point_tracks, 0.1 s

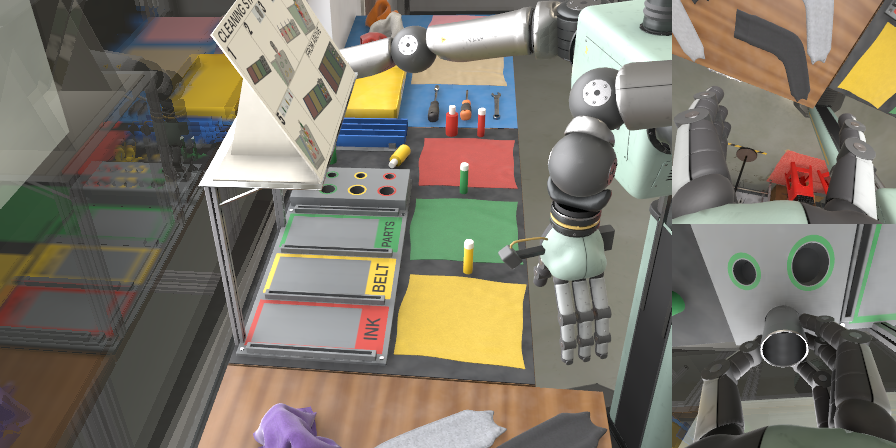R -89 -136 1971, 6 82 57, -17 57 -80, 33, tips 0 -26 144, 23 25 147, 0 25 147, -23 -1 144. L 306 119 1042, 7 81 58, -17 -57 81, 126, tips 0 76 145, 23 -74 147, 0 -74 147, -23 -74 147. Base. Camera 1097, -7 -81 -58
0: (296.0, 128.4, 1.903)
1: (302.4, 164.6, 1.992)
2: (298.2, 175.3, 1.950)
3: (0.000, -0.026, 0.144)
4: (0.023, 0.025, 0.147)
5: (0.000, 0.025, 0.147)
6: (-0.023, -0.001, 0.144)
10: (570.7, 239.9, 0.972)
11: (540.3, 277.0, 1.101)
12: (583.9, 348.1, 0.983)
13: (0.000, 0.076, 0.145)
14: (0.023, -0.074, 0.147)
15: (0.000, -0.074, 0.147)
16: (-0.023, -0.074, 0.147)
base: (0.000, 0.000, 0.000)

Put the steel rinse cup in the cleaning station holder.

0: (296.5, 129.8, 1.905)
1: (302.2, 167.4, 1.989)
2: (299.2, 175.2, 1.959)
3: (0.000, -0.014, 0.141)
4: (0.023, 0.016, 0.145)
5: (0.000, 0.017, 0.145)
6: (-0.023, -0.002, 0.144)
10: (570.8, 239.8, 0.972)
11: (540.4, 277.0, 1.101)
12: (584.0, 348.1, 0.983)
base: (0.000, 0.000, 0.001)
